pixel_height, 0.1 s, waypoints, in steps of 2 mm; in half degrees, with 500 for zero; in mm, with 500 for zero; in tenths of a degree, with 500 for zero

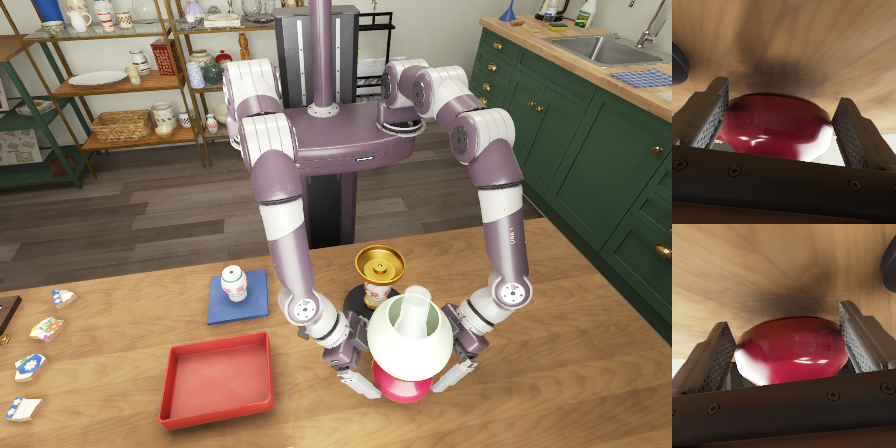R 77 683 339, 64 75 -15, 24 -1 97, 94. L 174 682 347, -61 75 -25, 38 0 -92, 94. Base. Camera 1525, 0 67 74, 100 0 0

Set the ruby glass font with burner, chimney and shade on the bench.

R377370410499500498500 L419366411499501501500 B500500500
